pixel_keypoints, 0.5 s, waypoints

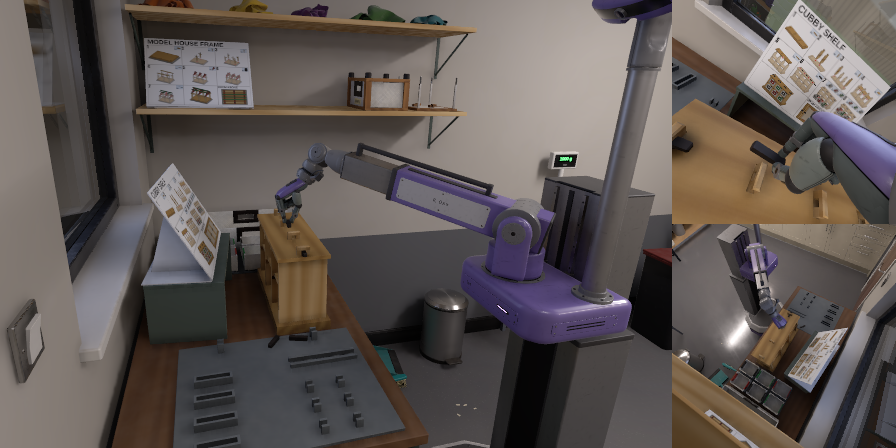R -153 -15 1445, 1 96 28, -99 5 -13, 0, tips 15 38 122, 16 60 122, 7 33 70, -8 29 64, -17 31 56. Base. Camera 757, 3 -95 -31

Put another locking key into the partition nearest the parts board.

R453451548457502550451503548t502515494i502485495m500500500r500500499l501500501
